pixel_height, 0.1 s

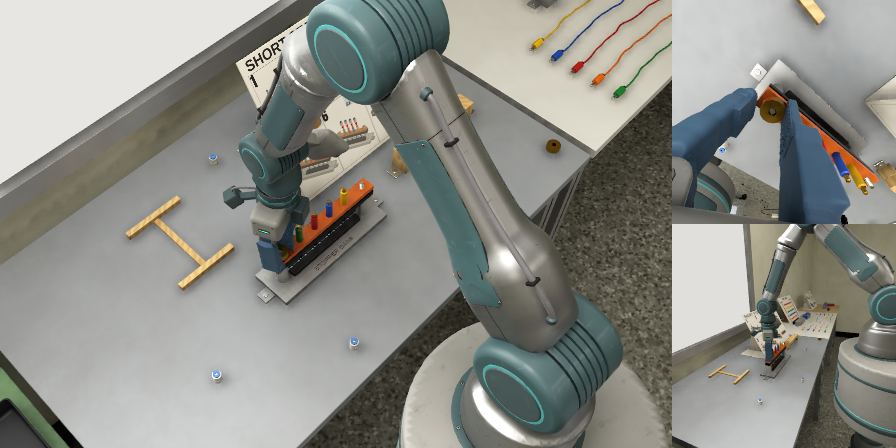R -91 1088 704, -1 100 0, 33 0 94, 32. Camera 1187, 0 82 57, 100 0 0

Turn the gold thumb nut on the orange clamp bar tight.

R279243100500462500501
